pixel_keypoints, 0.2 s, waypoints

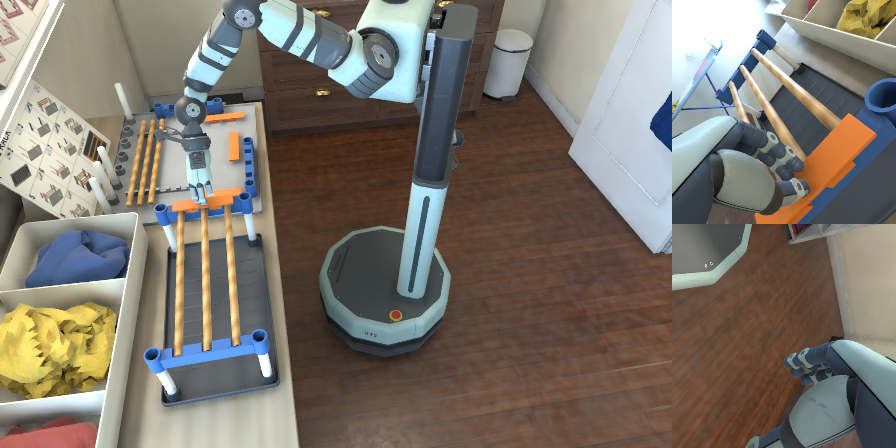R 381 -244 1977, 29 22 93, -96 7 28, 81, tips 13 -10 103, 18 89 104, 3 90 105, -11 90 102. L -321 -64 1194, 0 67 74, -19 -73 66, 6, tips 13 -30 105, 20 -48 105, 5 -49 105, -8 -34 56. Base. Camera 1854, 0 -67 -74

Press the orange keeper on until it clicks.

R591390500607405500582409500 L355402502365455499366463503t500500499i501499499m500500500r500500500 B500500500
